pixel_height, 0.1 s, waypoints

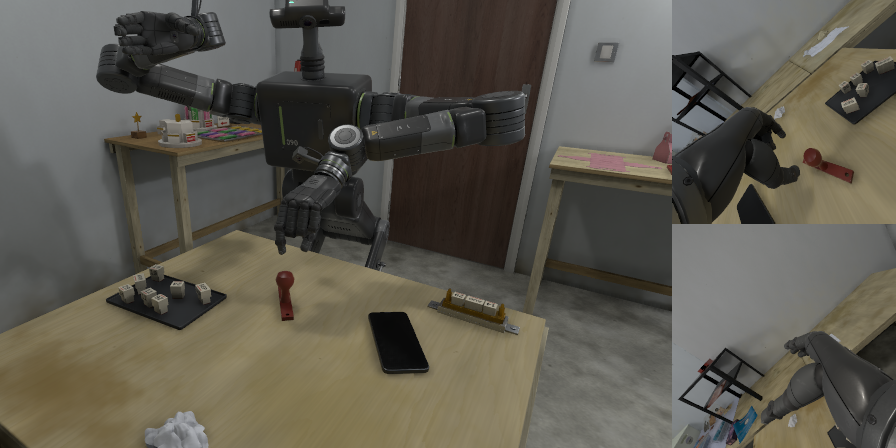R -315 -46 815, 38 13 -92, -92 -3 -39, 96, tips 15 -12 123, 21 106 124, 4 106 125, -13 107 122, -28 104 102. L -67 316 697, -13 96 -25, 54 28 79, 32, tips 15 -14 124, 15 -79 125, 7 -43 74, -10 -40 66, -22 -40 59. Camera 439, 1 36 93, 100 -3 0

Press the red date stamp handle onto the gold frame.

R158027486500500500500 L285249115499502504501t500499500i500500501m499499500r500500500l500500499
